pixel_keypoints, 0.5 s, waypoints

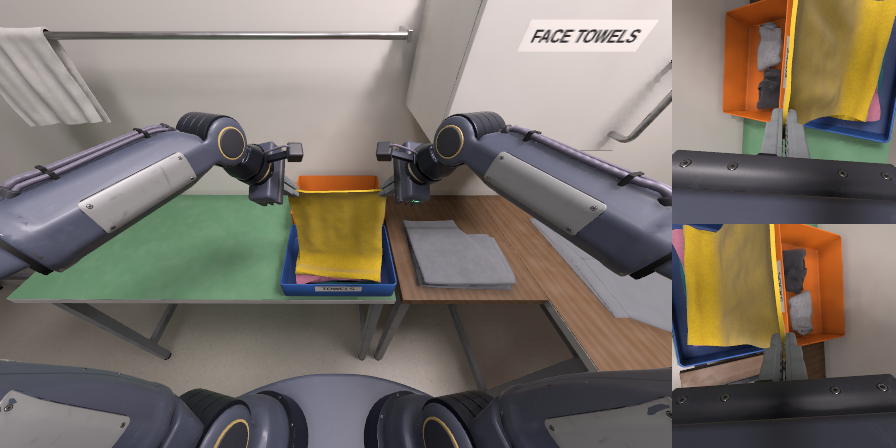R 113 -78 520, -32 18 93, 1 -98 19, 3. L -100 -77 523, 33 18 93, 0 98 -19, 3. Base. Head 0 45. Camera 623, 0 -71 -71

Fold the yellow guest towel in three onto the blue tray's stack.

R598406310554448357554437354 L408412310449452357449441354 B500500500
